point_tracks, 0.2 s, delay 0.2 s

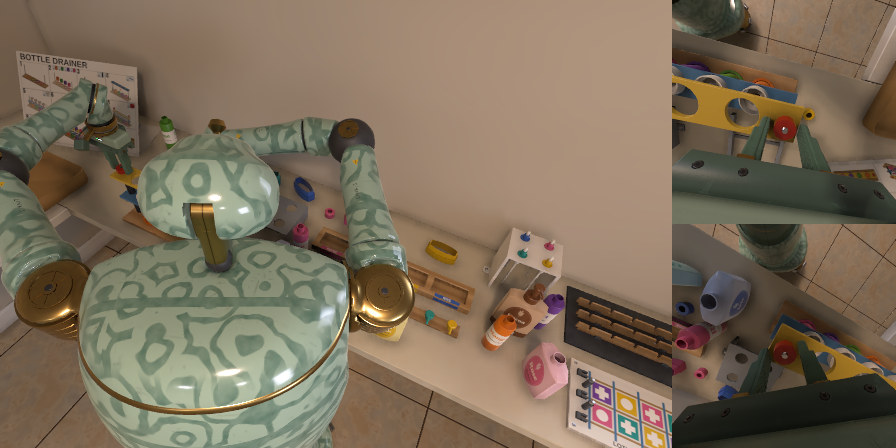R -270 -26 959, -8 67 74, -96 15 -24, 38. L -594 -158 1044, -8 66 75, -91 -36 23, 39. Base. Camera 902, 8 -67 -74
0: (222.4, 177.0, 0.870)
1: (240.6, 211.1, 0.966)
2: (217.2, 214.4, 0.952)
10: (103.9, 129.0, 0.954)
11: (112.2, 162.4, 1.050)
12: (128.7, 169.3, 1.037)
base: (0.000, 0.000, 0.000)

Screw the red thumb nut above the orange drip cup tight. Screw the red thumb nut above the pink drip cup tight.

0: (221.9, 177.0, 0.869)
1: (238.1, 207.0, 0.974)
2: (219.2, 218.4, 0.943)
10: (104.1, 128.9, 0.955)
11: (109.2, 166.1, 1.040)
12: (131.8, 165.6, 1.048)
